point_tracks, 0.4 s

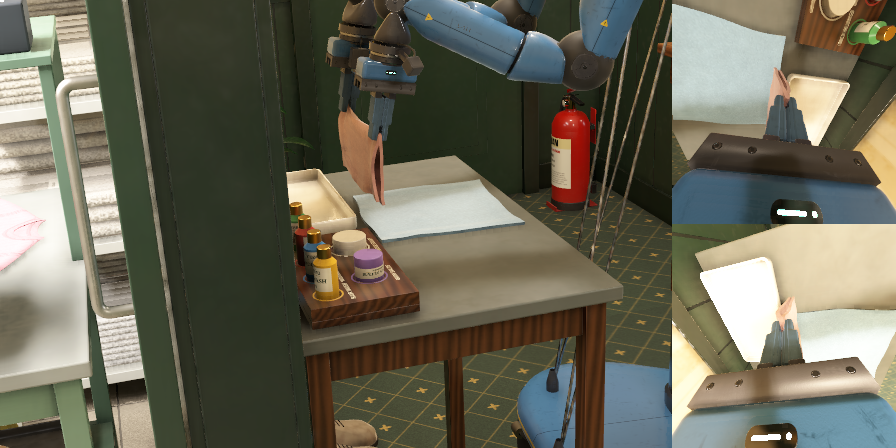R 22 -226 1957, -13 94 30, 96 5 26, 4. L 71 -157 1759, -13 94 30, -96 -5 -26, 5. Base. Camera 649, -7 -93 -35
0: (354.8, 40.9, 1.920)
1: (340.2, 103.4, 1.954)
2: (352.5, 104.4, 1.960)
10: (386.9, 61.5, 1.723)
11: (369.9, 130.7, 1.755)
12: (383.7, 131.7, 1.762)
base: (0.000, 0.000, 0.000)

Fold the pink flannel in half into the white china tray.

0: (332.3, 42.7, 1.925)
1: (313.9, 104.0, 1.955)
2: (323.9, 105.7, 1.961)
10: (361.9, 64.0, 1.728)
11: (339.7, 131.7, 1.757)
12: (353.0, 133.9, 1.764)
